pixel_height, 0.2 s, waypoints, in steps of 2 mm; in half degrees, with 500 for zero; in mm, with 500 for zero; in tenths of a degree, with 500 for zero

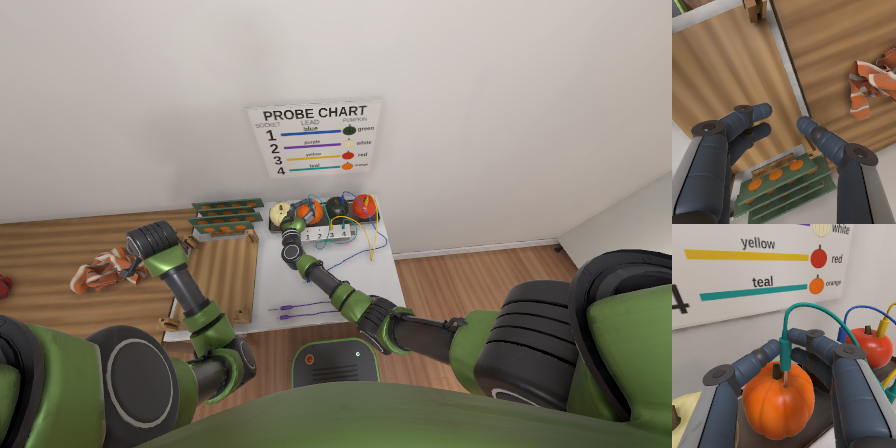R -110 695 541, 40 3 92, 92 -5 -40, 6, tips 0 -11 145, 12 12 146, -12 13 146. L -526 658 267, -20 98 -2, -92 -18 36, 26, tips 0 22 145, 12 -21 147, -12 -21 147. Base. Camera 1701, 0 84 54, 100 0 0

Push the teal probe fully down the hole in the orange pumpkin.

R307203498500500501494t500513495i500488495m500488495 L166264522t500500501i500500500m500500500 B500500500
